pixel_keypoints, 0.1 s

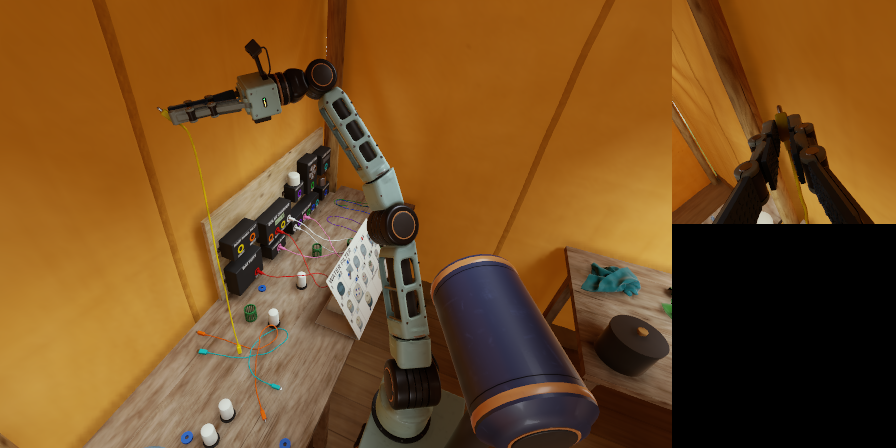R -293 -209 656, -92 32 -24, -39 -58 71, 12. Base. Camera 1184, 5 -79 -61

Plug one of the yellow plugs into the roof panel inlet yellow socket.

R407312500346337506345332493 B500500500
